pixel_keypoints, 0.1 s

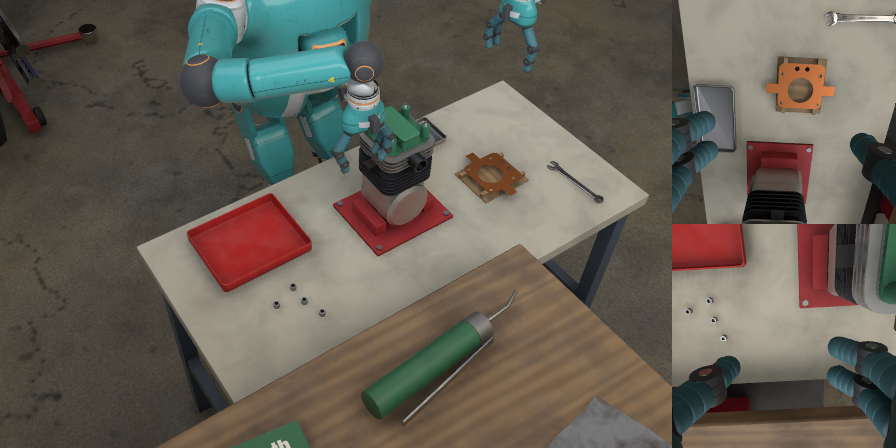R 52 -129 1527, 1 66 75, 84 -41 35, 62, tips 0 -40 146, 12 39 146, -12 39 147. L 387 -379 1713, 0 67 74, 55 62 -56, 95, tips 0 56 145, 12 -56 147, -12 -56 147. Base. Camera 1374, -1 -66 -75

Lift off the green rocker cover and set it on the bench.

R542297519522379518557356519t500500500i500500500m500500500 L681174500688263501656227499t500501500i500500500m500500500 B500500500
